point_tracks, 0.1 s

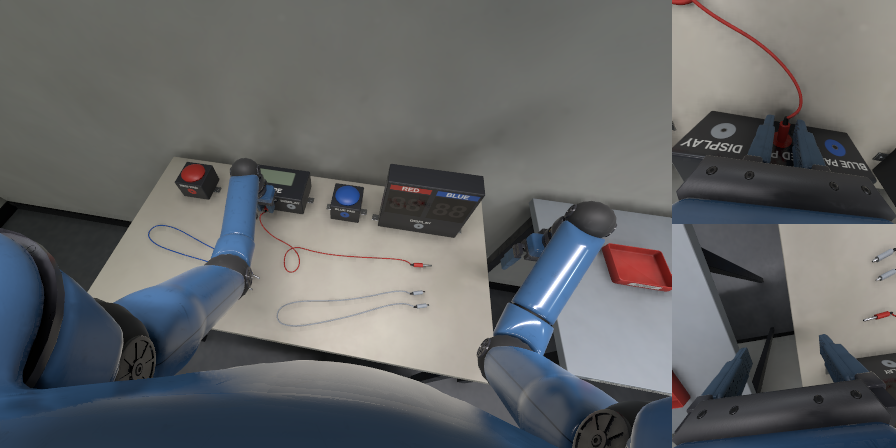R 491 109 762, 0 52 85, -99 -14 9, 94. L -235 -56 994, 3 37 93, -98 -15 9, 28. Base. Camera 869, 0 -52 -85
0: (554.8, 243.8, 0.659)
1: (548.3, 268.6, 0.757)
2: (502.3, 261.7, 0.767)
10: (255.4, 189.4, 0.882)
11: (258.4, 205.2, 0.996)
12: (272.2, 207.3, 0.992)
base: (0.000, 0.000, 0.000)

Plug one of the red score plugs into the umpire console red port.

0: (554.9, 244.0, 0.659)
1: (548.4, 268.8, 0.756)
2: (502.4, 261.8, 0.766)
10: (255.2, 189.6, 0.882)
11: (257.9, 205.2, 0.996)
12: (272.4, 207.5, 0.991)
